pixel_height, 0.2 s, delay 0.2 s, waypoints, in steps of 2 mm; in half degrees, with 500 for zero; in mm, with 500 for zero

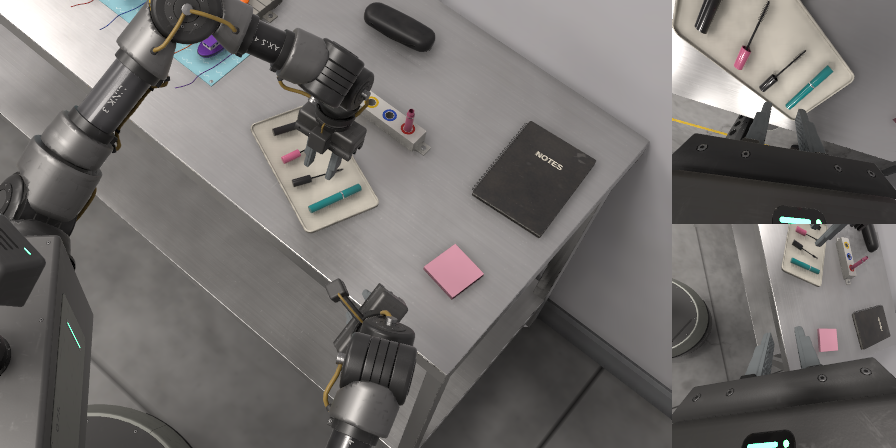R 105 1308 596, -8 76 65, 58 -50 65, 30. L 43 1383 901, -15 98 -13, 82 5 -56, 34. Camera 2326, 4 87 49, 100 -5 0

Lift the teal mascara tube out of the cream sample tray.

R374293513510569571500 L336180458495547498500
